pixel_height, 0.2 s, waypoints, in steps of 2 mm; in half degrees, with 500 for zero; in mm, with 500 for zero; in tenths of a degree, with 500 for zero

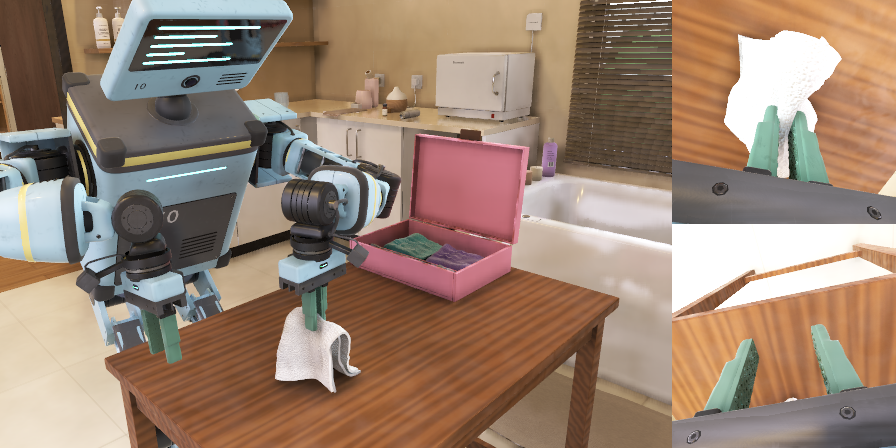R -271 440 755, 9 99 -10, -68 13 72, 47. L -47 451 855, 0 100 0, -67 0 -74, 10. Base. Camera 1287, -1 31 95, 100 3 0

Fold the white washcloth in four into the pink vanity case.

R164348423 L340288439498486499497 B500500500
